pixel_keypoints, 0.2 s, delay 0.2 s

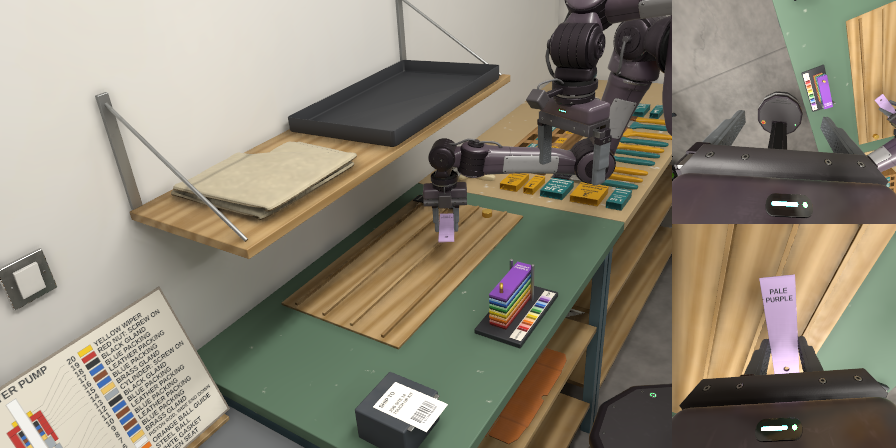R 296 7 1651, 12 87 47, 98 -2 -21, 39. L 407 -100 1068, 13 87 47, -45 -37 81, 110. Base. Camera 909, -13 -87 -47

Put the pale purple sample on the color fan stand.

R627443427619507432638509426 L735313500705397500762430500 B500500500
